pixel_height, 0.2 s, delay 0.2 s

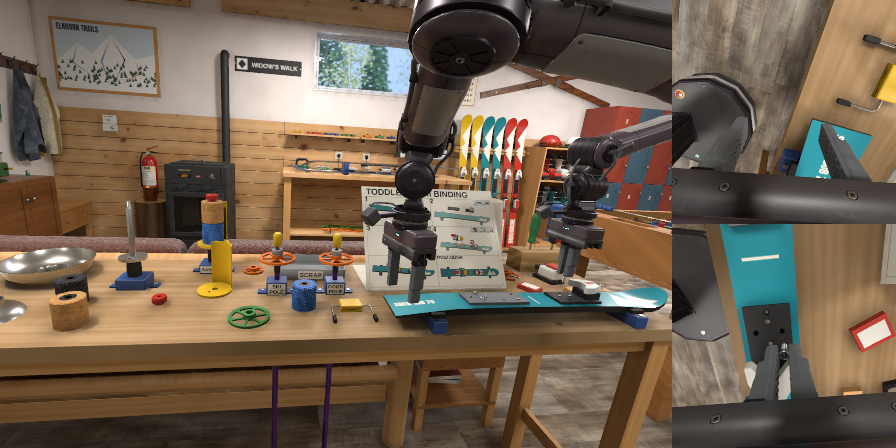R 582 271 761, 1 100 -1, -14 1 99, 9. L 144 261 586, 0 100 0, -34 0 94, 68. Base. Camera 385, 1 24 97, 100 -6 0

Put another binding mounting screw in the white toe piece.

R562277094500500501491 L402286124 B500500500
